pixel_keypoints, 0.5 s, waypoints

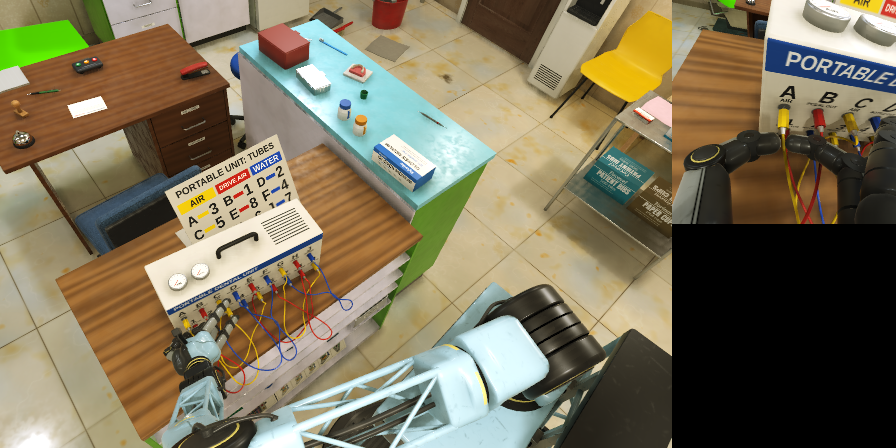R -404 302 1219, -39 -25 88, 85 -48 24, 4, tips 0 -16 156, 30 123 159, 0 12 158, -30 119 162. Base. Camera 1303, 9 -59 -80

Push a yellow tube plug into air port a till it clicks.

R359689503350661502361652503t500500502i500502498m500501502r500506495 B500500500
